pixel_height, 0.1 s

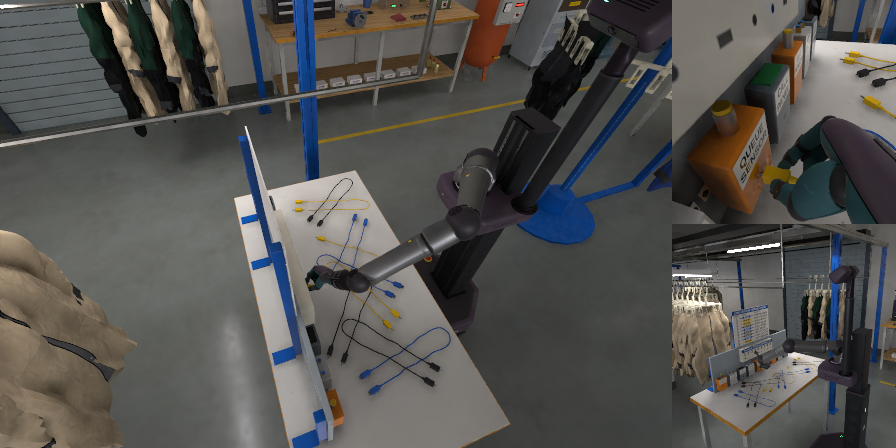R -85 1030 578, -58 79 -20, -33 0 95, 0, tips 15 40 123, 15 64 125, 6 45 63, -10 43 56, -22 41 51. Base. Camera 1087, 1 76 65, 100 -1 0

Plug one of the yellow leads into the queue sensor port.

R305288057500499500500t507537479i509457475m500500500r500500501l500500500 B500500500
